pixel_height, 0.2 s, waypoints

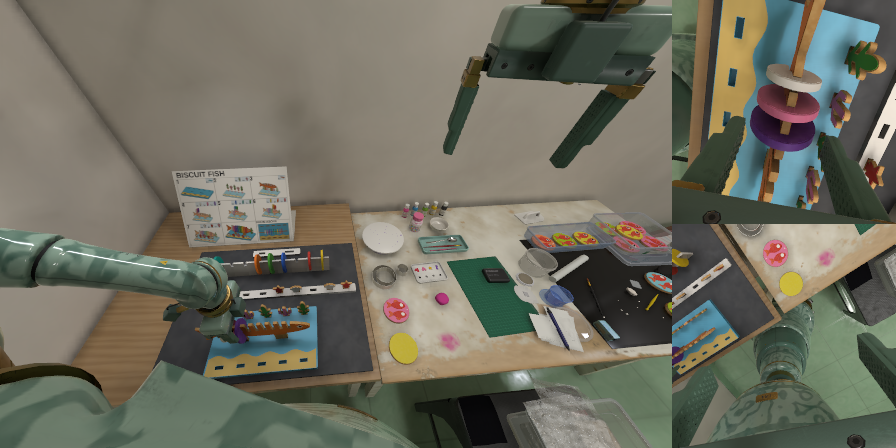R 200 126 249, 0 100 0, 96 0 -26, 110. L -252 581 214, 0 100 0, -8 0 100, 60. Base. Camera 720, 0 71 70, 100 0 0

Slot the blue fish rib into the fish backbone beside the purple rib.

R504147594500500500500 L248294164500500501504 B500500500
